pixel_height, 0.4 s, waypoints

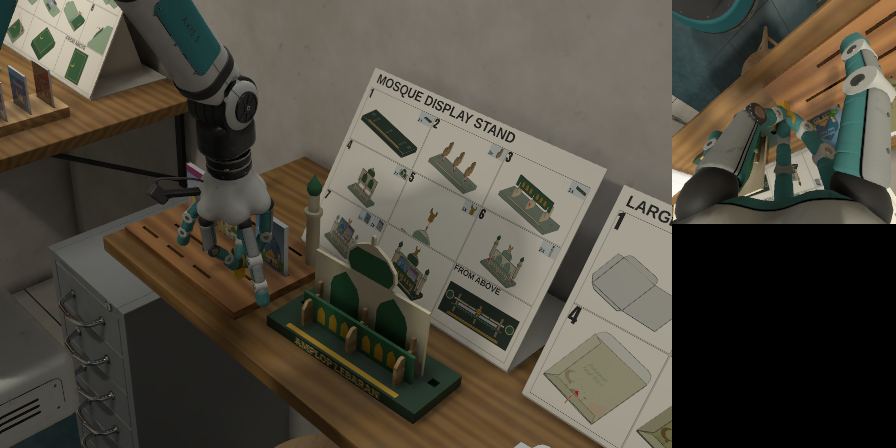R -108 723 1020, 5 100 5, 73 -7 68, 2, tips 0 -8 146, 91 -30 144, 6 7 147, -6 7 147, -92 -30 144. Base. Camera 811, 2 54 84, 100 -4 0

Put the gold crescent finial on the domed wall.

R278242147500498500498t500508496i498501501m494492495r506493495l502500500 B500500500
